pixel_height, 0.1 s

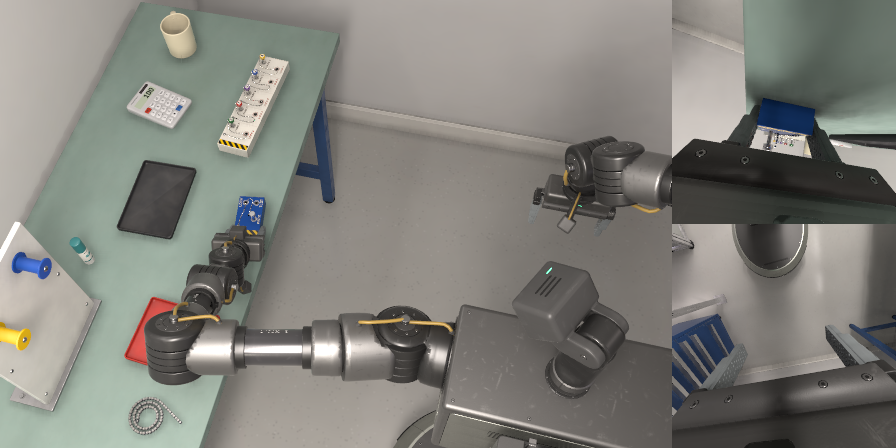R 369 1202 643, 0 100 0, -97 0 25, 110. L -285 1472 787, 6 64 76, -100 0 8, 60. Camera 1489, -5 88 48, 100 5 0

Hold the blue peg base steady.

R564222288 L247230017500500500490
